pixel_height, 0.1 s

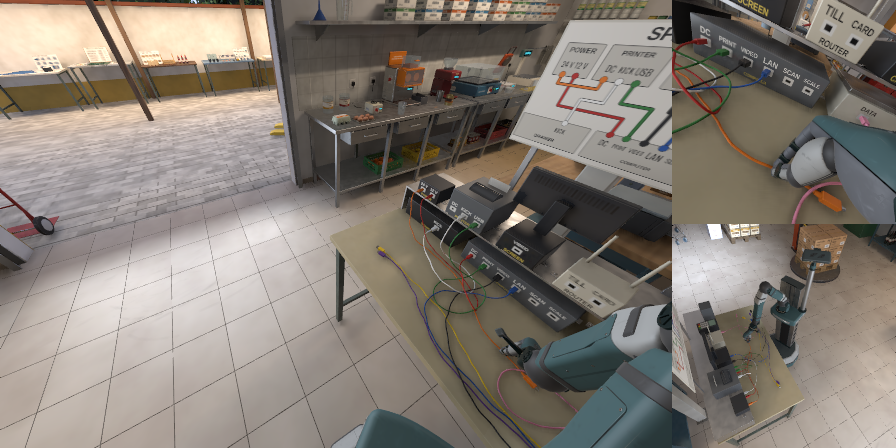R 521 751 251, -14 96 25, 93 5 36, 0, tips 15 42 124, 17 52 125, 6 43 65. Base. Head 32 42. Camera 766, 0 67 74, 100 0 0

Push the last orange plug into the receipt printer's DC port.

R500345014500496500500t502513495i502487495m500501498 B500500500
